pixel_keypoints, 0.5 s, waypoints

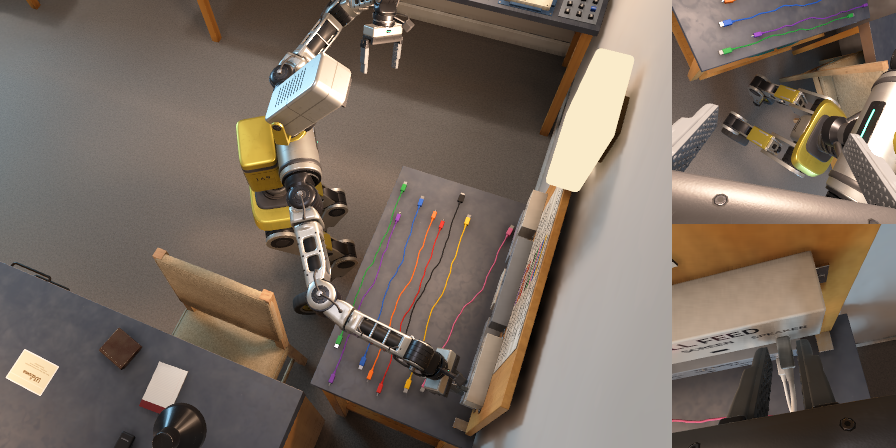R 332 431 1536, 61 53 58, -38 85 -37, 23. L 131 -470 1717, -5 86 51, -80 27 -53, 110. Base. Camera 1823, -8 -43 -90

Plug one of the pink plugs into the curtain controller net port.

R589670502617672506609711503 L546202500 B500500500
